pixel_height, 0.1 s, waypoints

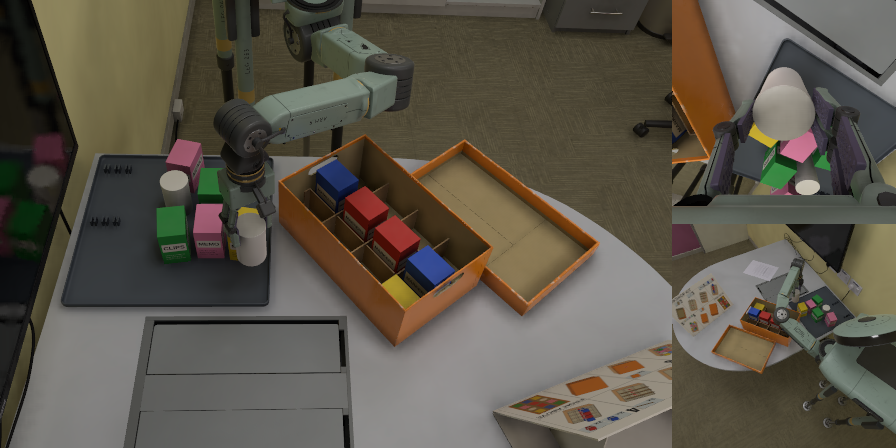R -102 909 700, 0 100 0, -85 0 -52, 58. Base. Camera 1098, 5 79 62, 100 -6 0

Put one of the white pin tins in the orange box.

R276216218500536500496 B500500500
